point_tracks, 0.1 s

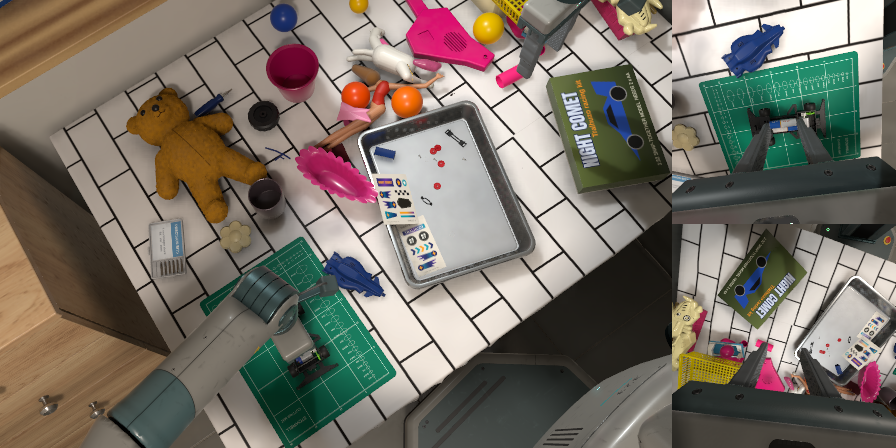R 324 -267 1004, 7 32 95, -73 66 -17, 60. L -74 181 1065, 7 32 95, 52 80 -31, 49. Camera 1099, -7 -32 -94
0: (559.3, 5.8, 0.890)
1: (556.4, 38.9, 1.010)
2: (522.2, 70.1, 0.997)
10: (280.1, 318.2, 0.951)
11: (301.6, 348.3, 1.054)
12: (281.0, 313.4, 1.076)

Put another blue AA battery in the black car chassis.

0: (559.2, 5.7, 0.891)
1: (556.2, 38.9, 1.011)
2: (522.1, 70.0, 0.997)
10: (280.9, 319.2, 0.958)
11: (300.6, 346.5, 1.062)
12: (283.2, 316.8, 1.080)
